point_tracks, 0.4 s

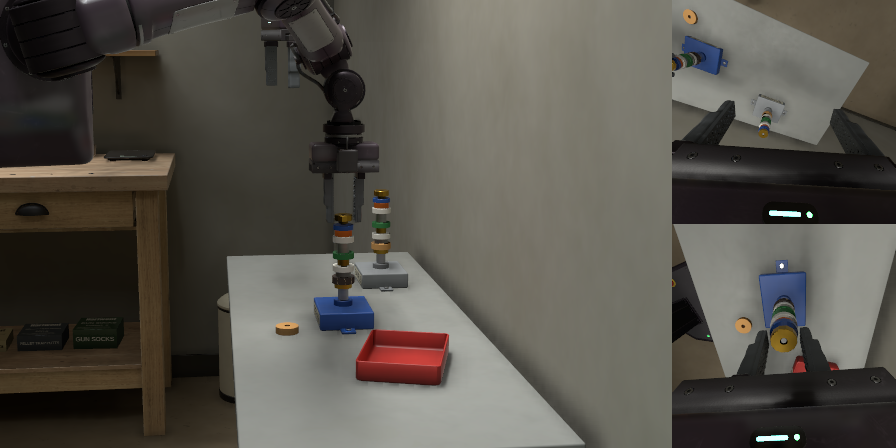R 13 -15 1647, 0 98 18, 99 -2 15, 36. L -101 -270 1855, 0 98 18, -40 -17 90, 110. Base. Camera 467, 0 -98 -18
0: (342.8, 142.1, 1.626)
1: (326.1, 214.3, 1.643)
2: (359.0, 213.5, 1.651)
10: (281.0, 14.2, 1.833)
11: (269.8, 78.2, 1.914)
12: (293.9, 80.6, 1.796)
base: (0.000, 0.000, 0.000)

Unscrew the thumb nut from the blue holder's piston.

0: (343.1, 142.3, 1.626)
1: (330.1, 212.2, 1.665)
2: (355.2, 216.1, 1.629)
10: (280.9, 13.9, 1.833)
11: (269.6, 78.0, 1.913)
12: (293.7, 80.4, 1.796)
